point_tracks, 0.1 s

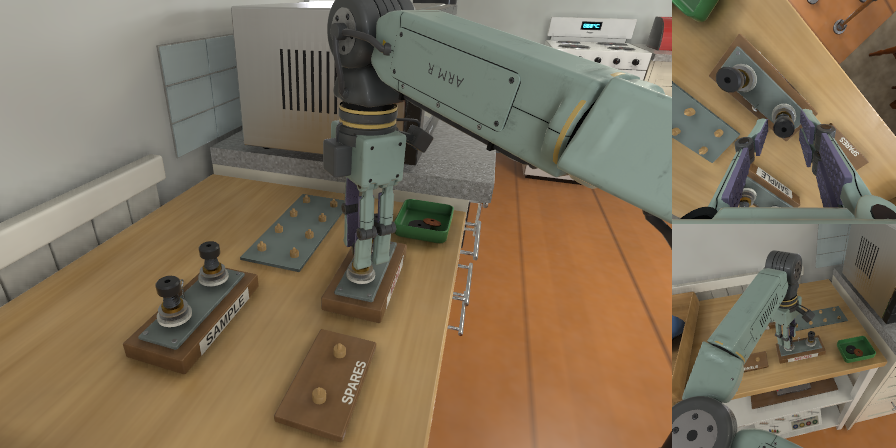R 32 23 547, -1 88 47, 43 43 -79, 40. Camera 369, 1 -88 -48
0: (365.0, 150.0, 0.490)
1: (349.7, 230.2, 0.571)
2: (372.4, 252.5, 0.523)

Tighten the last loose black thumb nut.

0: (365.1, 149.9, 0.490)
1: (349.7, 230.1, 0.571)
2: (372.5, 252.3, 0.523)
